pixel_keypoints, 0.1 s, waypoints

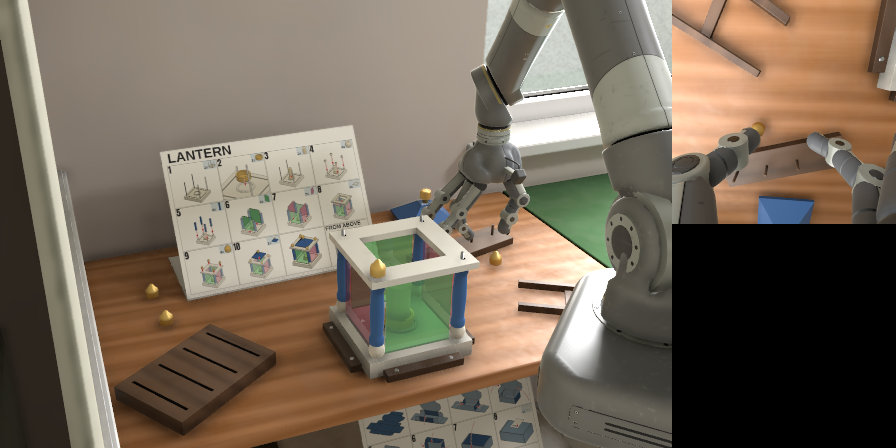R 287 5 1546, 1 90 44, -95 14 -27, 51, tips 0 -39 176, 30 121 160, 0 36 178, -30 125 157. Base. Camera 793, -1 -90 -44

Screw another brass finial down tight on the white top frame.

R657422514668501517635513510t500499500i500504496m500500500r500499501 B500500500
